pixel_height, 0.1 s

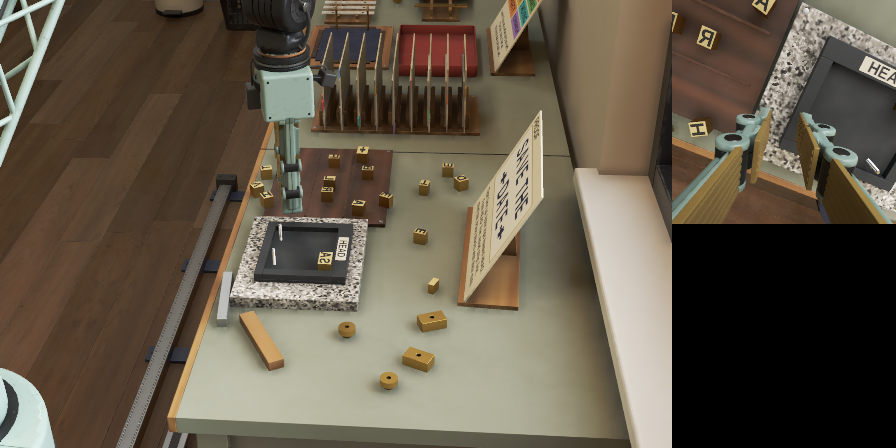R -97 848 1514, 1 100 -1, 18 -1 -98, 29. Base. Camera 923, -1 51 86, 100 2 0

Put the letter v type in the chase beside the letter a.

R282186074501535501500 B500500500
